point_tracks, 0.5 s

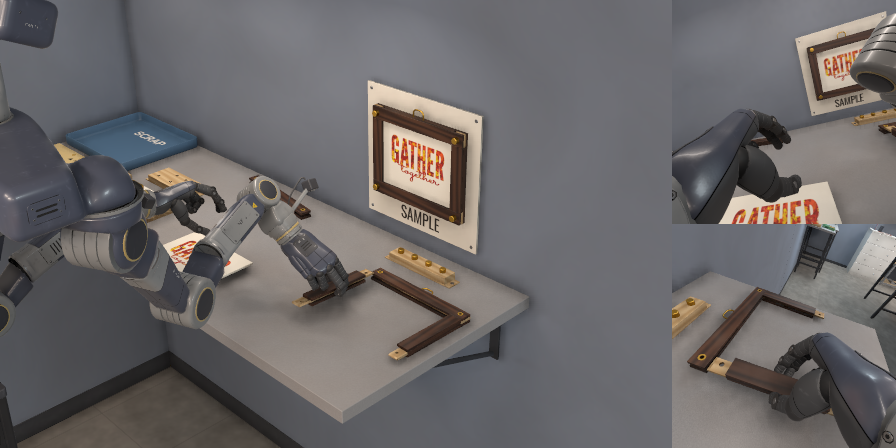R -4 123 1950, 32 71 63, 64 33 -69, 23, tips 15 26 125, 24 64 126, 7 65 125, -10 42 56, -22 42 51. L -261 -11 2028, 68 58 45, -45 81 -37, 44, tips 15 -17 125, 24 -76 125, 7 -76 125, -10 -40 66, -21 -39 59. Base. Camera 1964, -3 -89 -46
0: (313.5, 242.5, 1.874)
1: (326.4, 279.6, 1.965)
2: (340.0, 287.7, 1.935)
3: (0.015, 0.026, 0.125)
4: (0.024, 0.064, 0.126)
5: (0.007, 0.065, 0.125)
6: (-0.010, 0.042, 0.056)
7: (-0.022, 0.042, 0.051)
10: (167.8, 183.7, 1.975)
11: (203.5, 230.1, 2.016)
12: (218.5, 205.6, 2.040)
13: (0.015, -0.017, 0.125)
14: (0.024, -0.076, 0.125)
15: (0.007, -0.076, 0.125)
16: (-0.010, -0.040, 0.066)
17: (-0.021, -0.039, 0.059)
base: (0.000, 0.000, 0.000)

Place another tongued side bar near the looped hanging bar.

0: (314.0, 247.7, 1.877)
1: (329.2, 286.0, 1.963)
2: (338.1, 291.4, 1.943)
3: (0.017, 0.039, 0.122)
4: (0.023, 0.057, 0.124)
5: (0.006, 0.060, 0.123)
6: (-0.011, 0.042, 0.056)
7: (-0.021, 0.041, 0.051)
10: (167.8, 183.7, 1.974)
11: (203.5, 230.1, 2.016)
12: (218.5, 205.6, 2.040)
13: (0.015, -0.017, 0.124)
17: (-0.022, -0.039, 0.058)
